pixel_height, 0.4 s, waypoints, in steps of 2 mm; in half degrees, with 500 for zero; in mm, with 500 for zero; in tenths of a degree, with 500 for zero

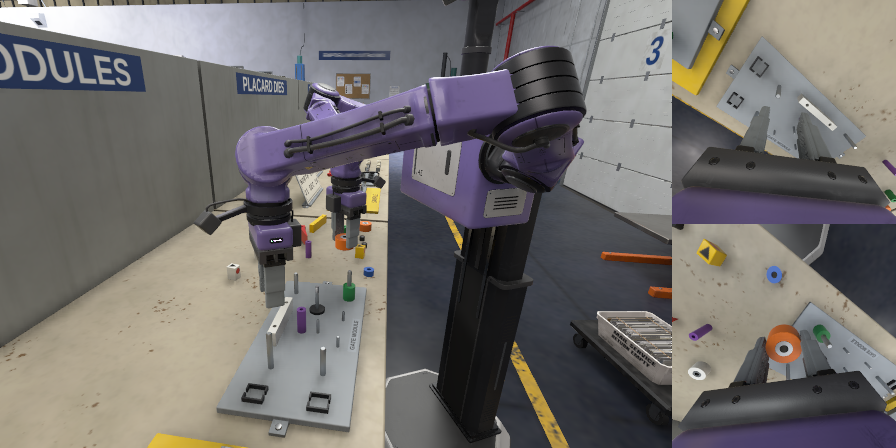R 27 320 757, 0 100 1, 59 1 -81, 44. L -98 293 474, -2 100 0, -37 0 93, 40. Base. Camera 1307, 1 35 94, 100 -2 0

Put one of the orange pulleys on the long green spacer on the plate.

R349256488499499500490 L269296507500506499500 B500500500
